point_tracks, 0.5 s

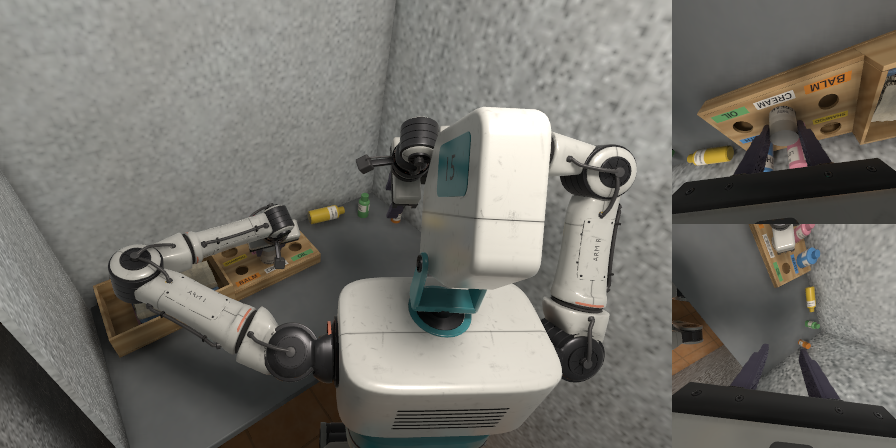R 127 -54 871, -3 32 95, 1 -95 32, 57. L -194 72 1107, -24 30 92, -92 23 -32, 47. Base. Camera 1666, 4 -75 -66
0: (401.6, 176.4, 0.758)
1: (391.6, 215.3, 0.859)
2: (390.6, 183.8, 0.883)
10: (271.2, 236.9, 0.997)
11: (256.0, 251.2, 1.097)
12: (278.7, 245.4, 1.118)
base: (0.000, 0.000, 0.000)

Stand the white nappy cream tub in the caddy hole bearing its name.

0: (401.6, 176.2, 0.758)
1: (391.7, 215.2, 0.859)
2: (390.6, 183.8, 0.883)
10: (271.5, 238.9, 1.001)
11: (256.9, 252.9, 1.101)
12: (278.6, 247.3, 1.122)
